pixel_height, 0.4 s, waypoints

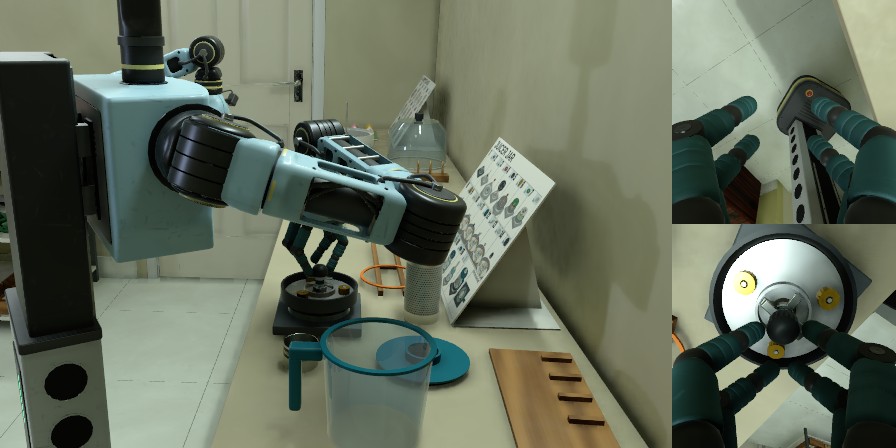R -28 420 1084, -3 100 4, -85 0 -53, 28, tips 18 -23 131, 19 22 131, -19 11 128, -19 -12 128. L -271 306 1442, 0 100 0, 85 -1 -53, 42, tips 18 29 131, 19 -29 131, -19 -29 131, -19 29 131. Base. Camera 521, 1 31 95, 100 -2 0

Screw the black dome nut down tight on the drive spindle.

R311262101500463500501t500499500i500501500m500511502r500490503 L210153215498500500501t500500500i500500500m500499500r500501500 B500500500
